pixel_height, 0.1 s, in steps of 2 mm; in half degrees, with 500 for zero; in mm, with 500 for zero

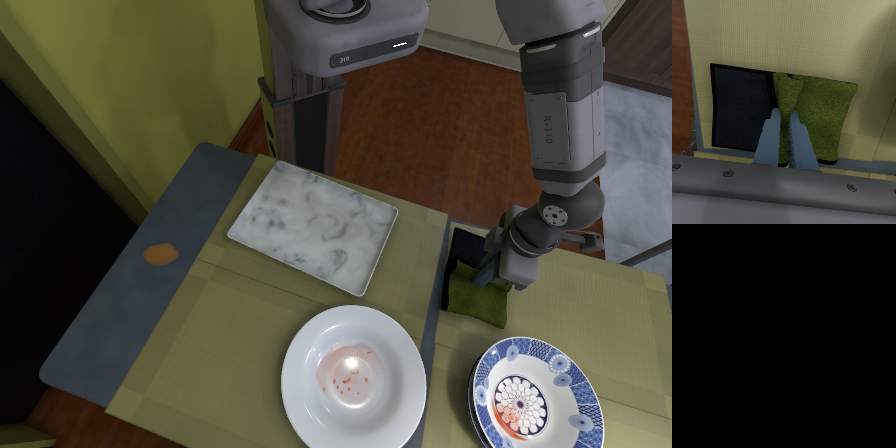R 330 627 235, 1 100 0, -33 0 -94, 11. Camera 1395, 6 88 48, 100 -7 0

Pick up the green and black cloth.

R481272393500500500496
